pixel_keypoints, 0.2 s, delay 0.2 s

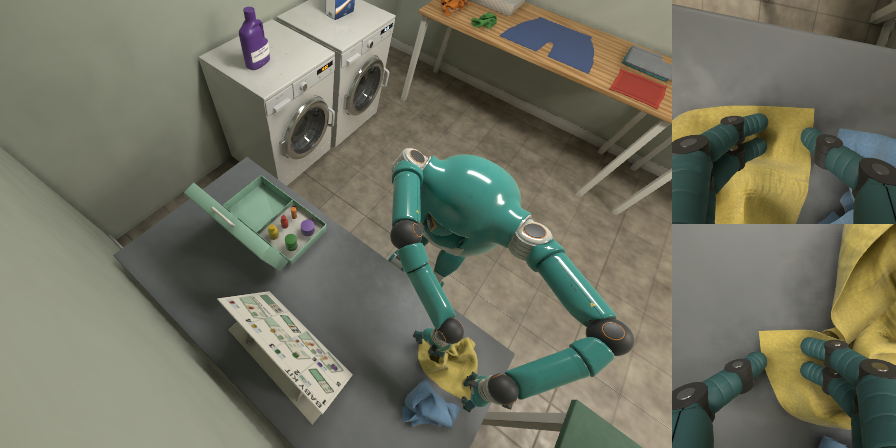R 318 425 1101, -4 51 86, 85 47 -23, 28, tips 0 -23 145, 12 22 147, -12 21 147. L 432 553 1029, -3 50 86, -53 72 -44, 28, tips 0 23 146, 12 -21 146, -12 -22 146. Base. Camera 1967, 5 -51 -86

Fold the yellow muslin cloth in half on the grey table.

R599670509581673509595686507t500500500i500500500m500501501 L644747511625762507631737512t500500500i500500500m500500500 B500500500
